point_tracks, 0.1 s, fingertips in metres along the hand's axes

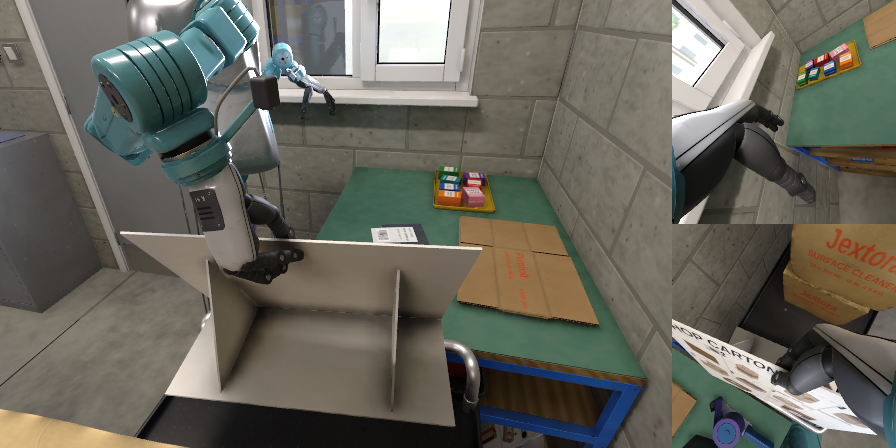R -53 33 436, 52 28 80, -10 96 -27, 0, tips 15 38 124, 21 49 125, 4 52 125. L -67 -394 1317, 3 87 49, -92 21 -32, 96, tips 15 12 123, 21 -106 124, 4 -106 125. Base. Camera 1409, -3 -87 -49
0: (209.3, 222.1, 0.340)
1: (291.2, 242.5, 0.439)
2: (288.8, 259.1, 0.434)
3 thumb: (0.015, 0.038, 0.124)
4 index: (0.021, 0.049, 0.125)
5 middle: (0.004, 0.052, 0.125)
10: (314.4, 77.2, 1.258)
11: (300.8, 114.8, 1.299)
12: (331.3, 111.0, 1.336)
13 thumb: (0.015, 0.012, 0.123)
14 index: (0.021, -0.106, 0.124)
15 middle: (0.004, -0.106, 0.125)
base: (0.000, 0.000, 0.000)

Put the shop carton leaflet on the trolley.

0: (166.6, 254.8, 0.309)
1: (269.4, 276.9, 0.402)
2: (264.5, 295.0, 0.396)
3 thumb: (0.023, 0.074, 0.104)
4 index: (0.018, 0.026, 0.113)
5 middle: (0.005, 0.041, 0.120)
10: (314.4, 77.2, 1.259)
11: (300.8, 114.8, 1.299)
12: (331.2, 111.0, 1.336)
